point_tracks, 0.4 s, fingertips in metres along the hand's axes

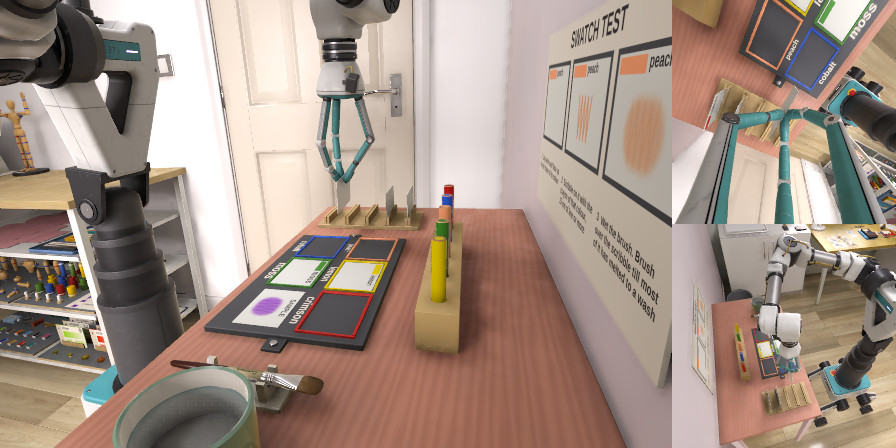R 12 -90 761, 3 93 36, -96 -8 28, 0, tips 0 -6 199, 4 3 200, -5 3 199. Camera 1024, -7 -95 -31
0: (340.1, 110.4, 0.718)
1: (346.6, 176.0, 0.758)
2: (336.5, 175.5, 0.764)
3 thumb: (0.000, -0.006, 0.199)
4 index: (0.004, 0.003, 0.200)
5 middle: (-0.005, 0.003, 0.199)

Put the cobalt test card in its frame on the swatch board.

0: (309.6, 130.1, 0.646)
1: (315.8, 200.9, 0.691)
2: (302.2, 199.0, 0.698)
3 thumb: (0.000, 0.006, 0.195)
4 index: (-0.011, -0.007, 0.193)
5 middle: (0.008, -0.005, 0.193)
